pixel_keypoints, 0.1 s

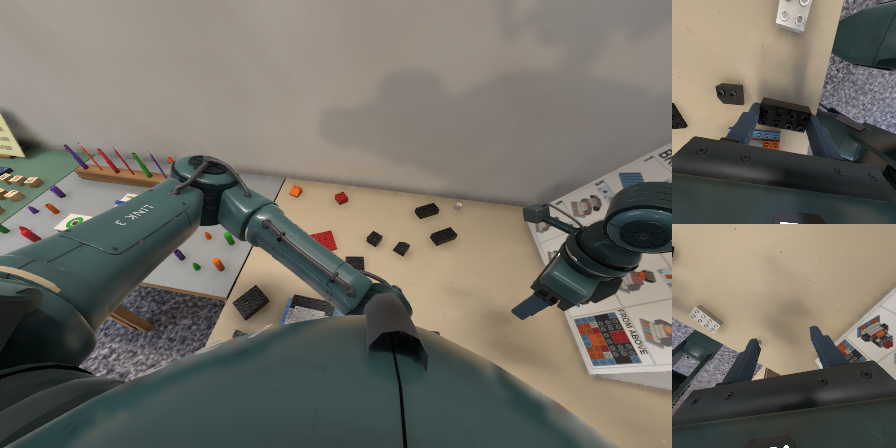R 339 126 431, 0 64 77, 77 -49 40, 70. L 51 245 463, -1 64 77, -33 72 -61, 63. Base. Head 10 50. Camera 561, 0 -64 -76

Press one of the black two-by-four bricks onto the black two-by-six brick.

R747553500 L534666498521727505531665493 B500500500
